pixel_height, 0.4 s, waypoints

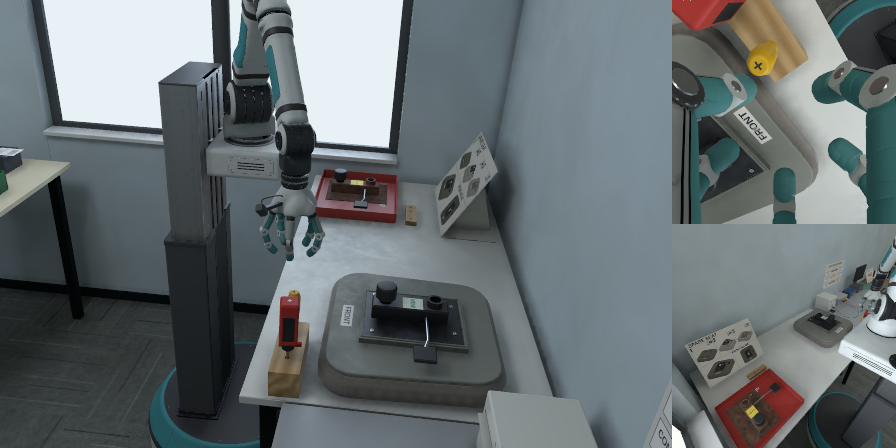R -65 654 1163, 0 100 -5, 8 5 100, 69, tips 0 -42 146, 41 -13 147, 25 34 146, -24 35 146, -41 -13 147. Base. Camera 948, 2 45 89, 100 -5 0

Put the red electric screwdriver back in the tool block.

R292243296501500499501t500500500i500499500m499501500r500500500l500502499 B500500500
